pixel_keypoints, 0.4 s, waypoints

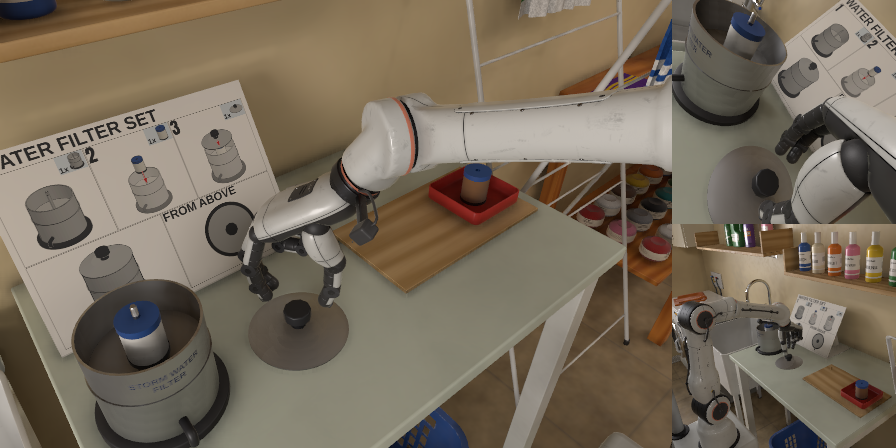R -57 95 768, 2 79 62, -96 -16 22, 65, tips 21 23 177, 33 110 178, 9 109 178, -14 57 94, -30 56 85. Camera 630, -1 -79 -62

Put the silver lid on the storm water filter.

R453500499488606499429589500t500500500i500501500r500500499l500500500
